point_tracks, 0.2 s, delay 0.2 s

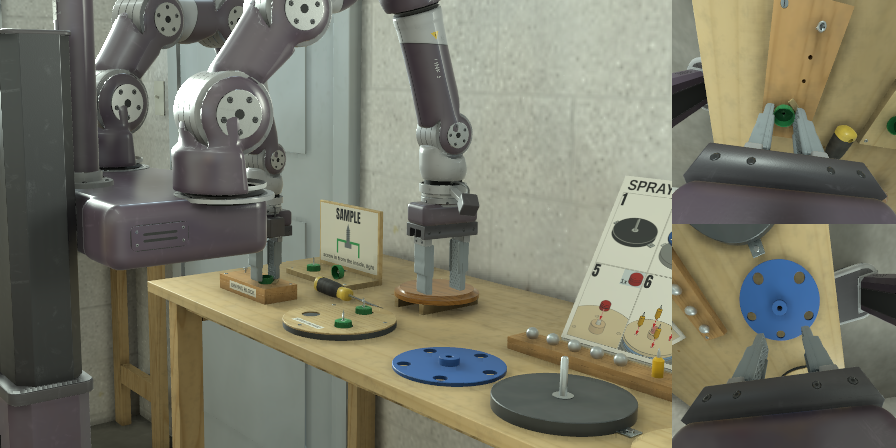R 157 88 1391, 0 99 17, -88 8 -47, 48. L -138 96 1809, -1 99 16, 80 -9 59, 29. Base. Camera 447, 1 -99 -17
0: (441.7, 202.7, 1.371)
1: (458.8, 279.6, 1.407)
2: (420.9, 284.5, 1.375)
10: (264.1, 211.1, 1.789)
11: (274.7, 270.6, 1.823)
12: (253.5, 273.6, 1.794)
base: (0.000, 0.000, 0.000)

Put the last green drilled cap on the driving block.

0: (441.9, 202.7, 1.371)
1: (458.9, 279.6, 1.407)
2: (421.0, 284.5, 1.375)
10: (264.6, 211.0, 1.790)
11: (277.9, 270.1, 1.828)
12: (251.0, 273.8, 1.791)
